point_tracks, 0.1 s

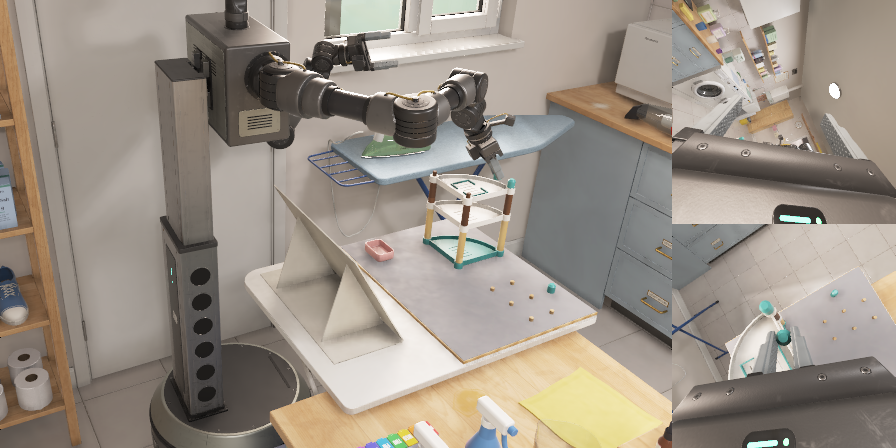R 431 -138 1983, 46 72 52, 21 48 -85, 20. L 163 -520 2218, 96 -4 -27, -25 -52 -82, 110. Base. Camera 2010, 4 -87 -48
0: (480.1, 136.3, 1.921)
1: (493.4, 168.3, 2.000)
2: (499.2, 174.5, 1.966)
10: (350.6, 53.0, 2.250)
11: (385.2, 33.2, 2.164)
12: (393.4, 64.1, 2.271)
base: (0.000, 0.000, 0.000)

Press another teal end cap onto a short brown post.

0: (460.5, 130.2, 1.948)
1: (475.0, 163.3, 2.020)
2: (478.1, 166.6, 2.002)
10: (350.5, 52.9, 2.250)
11: (385.1, 33.2, 2.165)
12: (393.3, 64.1, 2.271)
